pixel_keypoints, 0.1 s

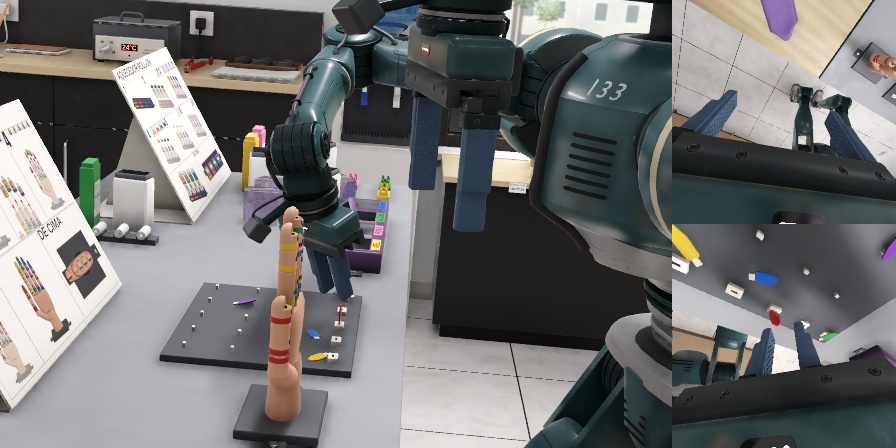R -1 82 1381, 21 84 50, -69 -23 68, 26. L 82 -23 787, -7 96 27, -19 -27 94, 110. Base. Camera 512, 7 -96 -27

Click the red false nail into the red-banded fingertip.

R493470503514597503484586496 L622213500 B500500500
